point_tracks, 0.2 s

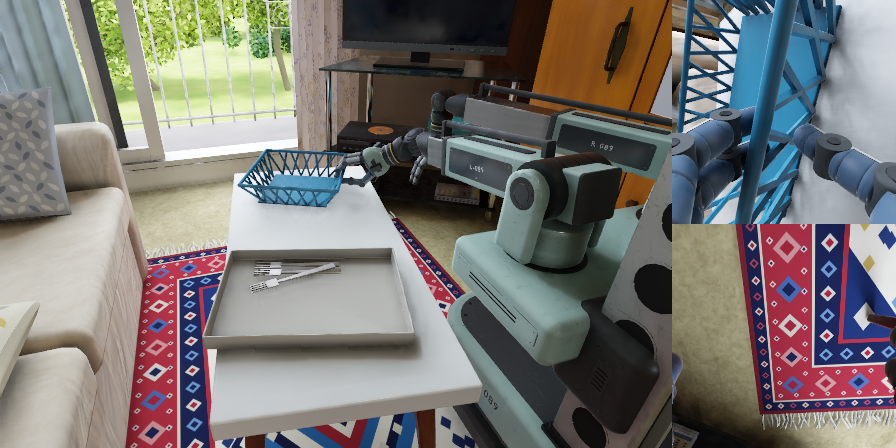R 323 -158 1406, 0 86 51, -95 15 -26, 126, tips 0 -75 146, 12 74 147, -12 74 147. L 20 -140 1264, -82 33 46, 55 67 50, 14, tips 0 15 144, 12 -15 146, -12 -16 147. Camera 991, 0 -86 -51
0: (437.8, 139.8, 1.345)
1: (452.8, 172.2, 1.425)
2: (413.2, 177.7, 1.386)
3: (0.000, -0.075, 0.146)
4: (0.012, 0.074, 0.147)
5: (-0.012, 0.074, 0.147)
10: (377.0, 159.4, 1.209)
11: (344.7, 179.6, 1.273)
12: (338.6, 171.3, 1.256)
13: (0.000, 0.015, 0.144)
14: (0.012, -0.015, 0.146)
15: (-0.012, -0.016, 0.147)

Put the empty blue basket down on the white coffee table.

10: (377.1, 159.1, 1.208)
11: (345.7, 180.4, 1.275)
12: (337.9, 169.9, 1.253)
13: (0.000, 0.021, 0.145)
14: (0.012, -0.020, 0.146)
15: (-0.012, -0.021, 0.147)
